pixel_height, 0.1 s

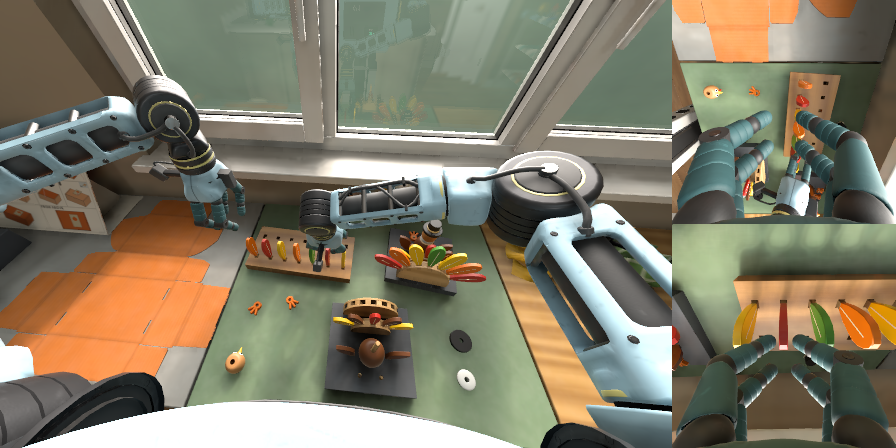R -21 510 341, 5 94 34, -99 0 15, 16, tips 19 -16 131, 19 17 131, -19 16 131, -19 -15 131. L -225 359 305, 0 100 0, 9 0 100, 24, tips 19 20 131, 19 -20 131, -19 -20 131, -19 20 131. Base. Camera 633, 0 78 63, 100 0 0

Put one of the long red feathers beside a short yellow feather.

R328244118500501500491t500505500i500495500m500495500r500506500 L228216275500500500499t500500500i500500500m500500500r500500500 B500500500
